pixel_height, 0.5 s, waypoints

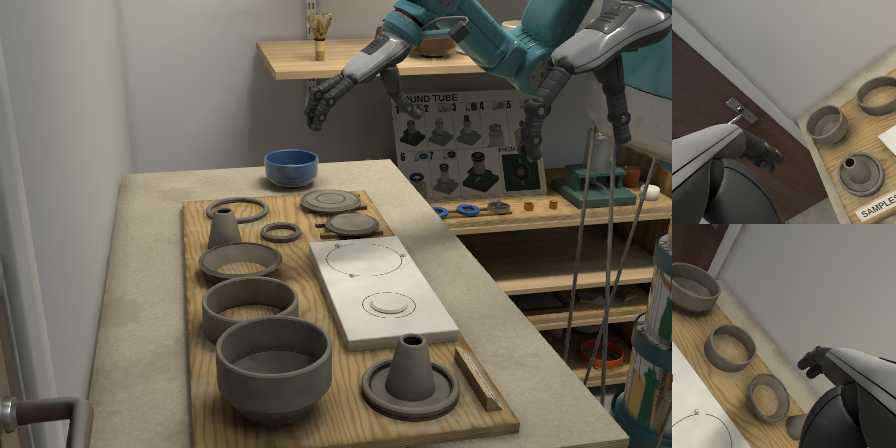R 49 314 1114, 0 100 0, -92 0 -39, 96, tips 15 -36 106, 21 130 107, 4 130 108. L 247 224 762, 0 100 0, 92 0 39, 96, tips 15 12 123, 21 -106 124, 4 -106 125. Camera 555, 0 39 92, 100 -1 0

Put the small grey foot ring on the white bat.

R366126242t500500500i500500500m500500500 L560253201501500499500
